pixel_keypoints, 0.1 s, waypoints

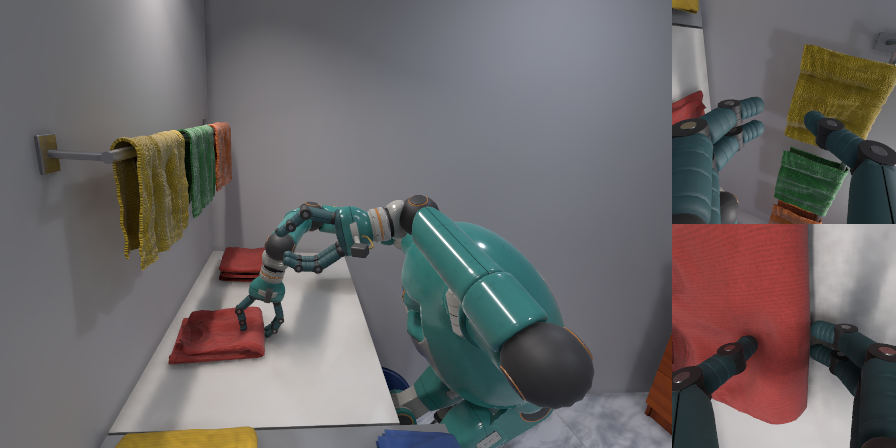R -208 270 965, -30 92 26, 93 23 28, 46, tips 0 -32 145, 12 31 146, -12 31 147. L -83 36 646, -98 21 -2, -19 -90 -40, 35, tips 0 26 146, 12 -25 147, -12 -26 147. Base. Camera 1356, 6 -96 -29

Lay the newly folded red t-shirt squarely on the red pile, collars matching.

R432597502409654503430658501t500501500i500500500m500500500 L518507499448511501456547498t500500500i500499500m500500500 B500500500
